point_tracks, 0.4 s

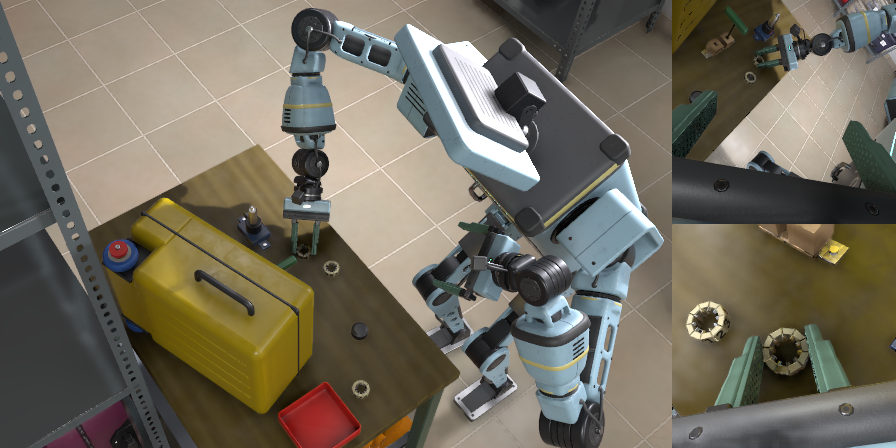R -77 60 1931, -8 99 13, -100 -8 0, 37. L 221 59 1505, -62 -17 77, 42 -90 14, 110. Base. Camera 1630, 4 -58 -82
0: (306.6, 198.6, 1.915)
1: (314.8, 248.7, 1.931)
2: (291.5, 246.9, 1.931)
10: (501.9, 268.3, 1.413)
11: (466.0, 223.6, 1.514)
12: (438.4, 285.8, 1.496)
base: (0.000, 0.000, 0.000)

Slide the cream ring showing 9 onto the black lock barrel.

0: (306.5, 196.3, 1.908)
1: (312.4, 246.6, 1.924)
2: (292.0, 244.6, 1.924)
